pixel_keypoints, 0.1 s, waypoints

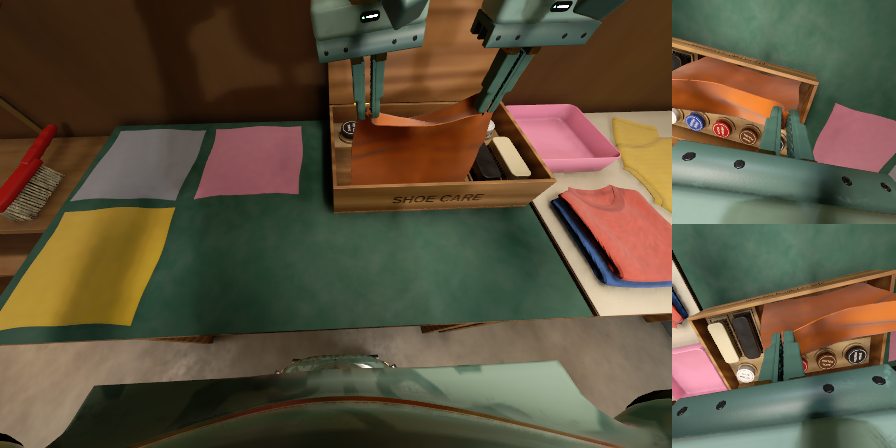R 216 -175 319, 1 51 86, -100 5 -2, 3. L 45 -164 316, 13 50 86, -99 10 9, 8. Base. Head -3 60. Camera 1195, 0 -50 -87

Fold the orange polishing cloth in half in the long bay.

R700159589645322562634323562 L526172590520333561536330562 B500500500 E500500
